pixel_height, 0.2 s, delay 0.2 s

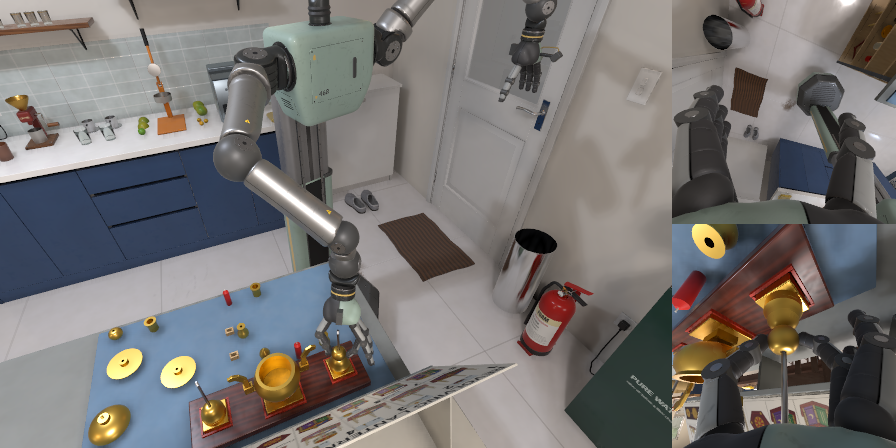R -18 792 478, -9 89 -44, 99 2 -15, 31, tips 0 -26 144, 23 77 145, 0 23 146, -23 81 144. L 564 389 1134, 0 100 0, -79 0 -61, 126, tips 0 76 145, 23 -74 147, 0 -74 147, -23 -74 147. Base. Camera 906, -2 63 78, 100 3 0

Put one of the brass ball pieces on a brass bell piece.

R338349113500500500487t500499500i500500500m500500501r500500500 L515090517 B500500500
